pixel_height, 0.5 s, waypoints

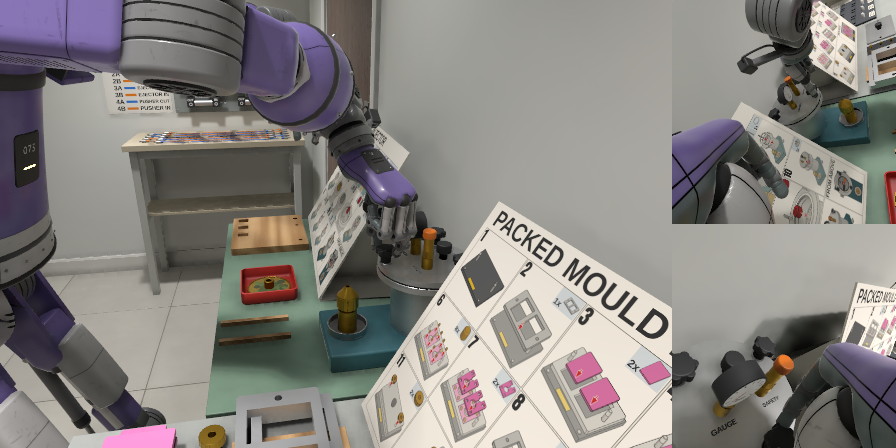R 73 260 581, 0 100 0, 65 0 -76, 8, tips 12 30 123, 16 63 124, 7 44 69, -10 40 61. L -57 158 863, 0 100 0, -70 0 71, 22, tips 15 -21 124, 15 -72 125, 6 -44 74, -10 -40 66. Base. Camera 423, 0 37 93, 100 0 0

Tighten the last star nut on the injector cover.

R386246160500542501492t511544476i508460476m500500495r500501496 L305135266500500500499t500500500i500500500m500500500r500499500 B500500500
